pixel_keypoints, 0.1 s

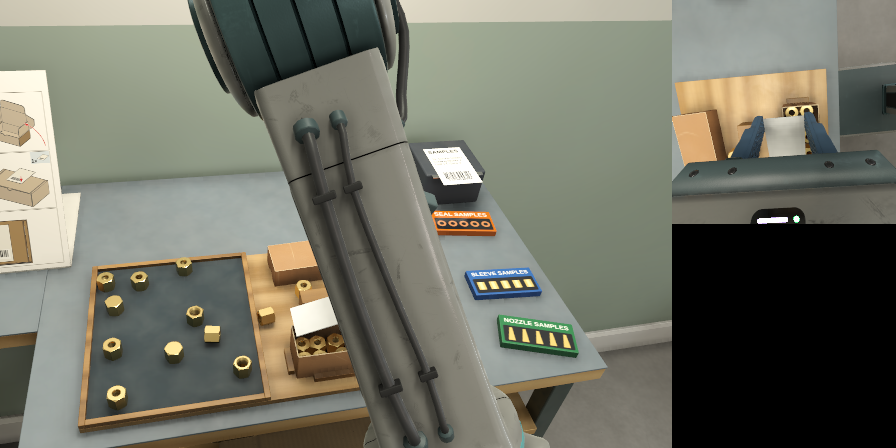R 48 97 827, 18 71 68, 23 65 -73, 49. Base. Camera 1509, 9 -76 -65

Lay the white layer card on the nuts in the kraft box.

R522518493528584492542636496 B500500500
